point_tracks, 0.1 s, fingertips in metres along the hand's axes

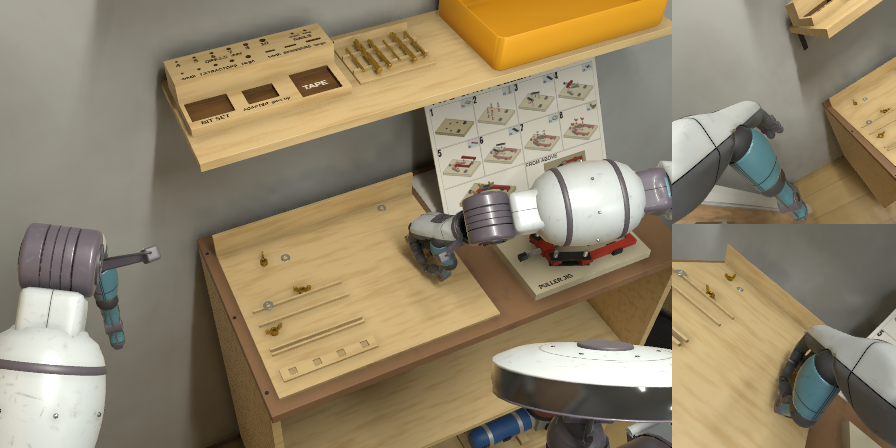R 186 87 1524, 3 70 72, -55 -59 59, 3, tips 24 40 133, 27 73 135, 9 54 85. L -340 114 1119, 2 69 72, 40 65 -64, 119, tips 22 14 152, 30 -130 154, 6 -130 154. Base. Camera 1195, -2 -69 -72
0: (431.5, 224.6, 1.438)
1: (431.2, 269.7, 1.517)
2: (424.1, 262.6, 1.531)
3 thumb: (0.024, 0.040, 0.133)
4 index: (0.027, 0.073, 0.135)
5 middle: (0.009, 0.054, 0.085)
10: (83.7, 245.4, 1.033)
11: (114.9, 335.3, 1.074)
12: (95.6, 267.6, 1.164)
13 thumb: (0.022, 0.014, 0.152)
14 index: (0.030, -0.130, 0.154)
15 middle: (0.006, -0.130, 0.154)
base: (0.000, 0.000, 0.000)

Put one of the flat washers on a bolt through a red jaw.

0: (431.7, 222.4, 1.434)
1: (431.1, 267.4, 1.514)
2: (424.6, 261.0, 1.526)
3 thumb: (0.024, 0.042, 0.132)
4 index: (0.027, 0.072, 0.134)
10: (83.7, 245.4, 1.033)
11: (114.9, 335.3, 1.075)
12: (95.7, 267.6, 1.164)
